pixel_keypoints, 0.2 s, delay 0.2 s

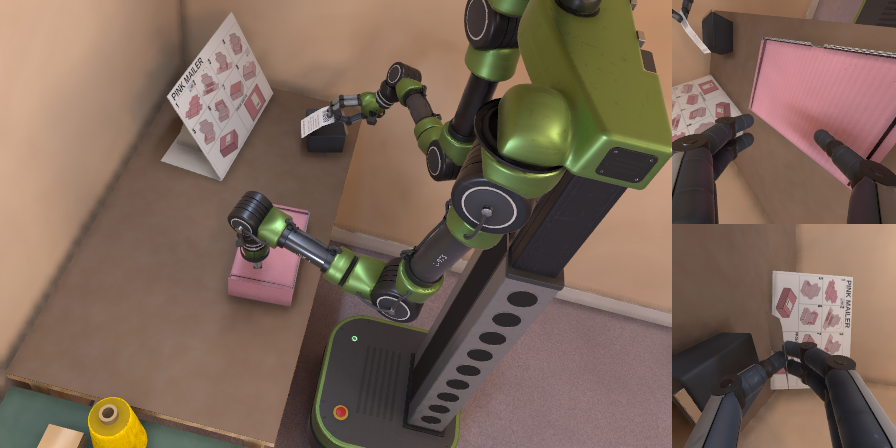R -10 -321 1784, -97 18 18, -25 -59 -77, 0, tips 0 -5 144, 12 7 146, -12 7 146. L -187 34 1485, -5 -8 100, 0 100 8, 65, tips 0 42 145, 12 -41 147, -12 -40 146. Base. Camera 1372, 14 -60 -79

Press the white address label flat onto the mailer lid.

R504347473465364478462353474t500521487i500480489m500481490 L412516499414542498421486502t500500500i500499500m500500500 B500500500
